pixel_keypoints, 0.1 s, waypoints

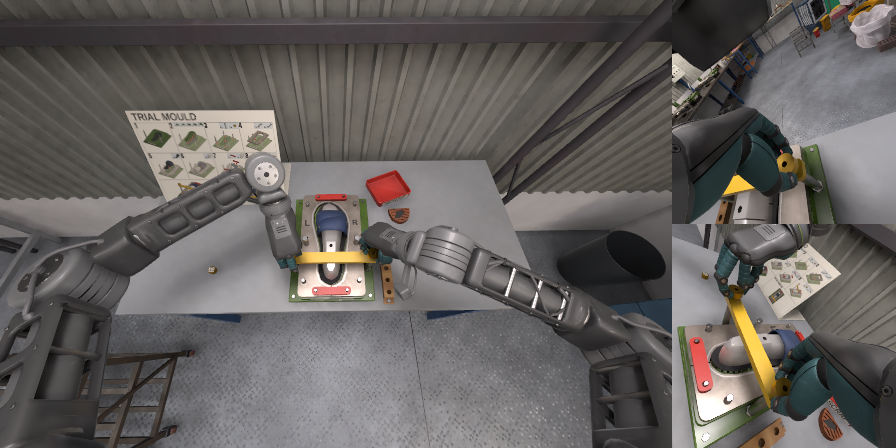R 94 76 564, 0 46 89, -64 -69 35, 22, tips 15 27 124, 24 63 125, 6 65 125, -10 43 56. L -121 78 565, 0 46 89, -31 -85 43, 22, tips 15 -27 124, 24 -64 125, 6 -65 125, -10 -43 55. Base. Head 0 63. Camera 673, 0 -45 -89

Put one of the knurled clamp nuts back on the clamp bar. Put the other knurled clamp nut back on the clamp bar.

R544514501537550503534535499t502527491i498490497m499484493r500499501 L440516501453539495448552507t503472490i498514495m499514494r500500500 B500500500 E496499
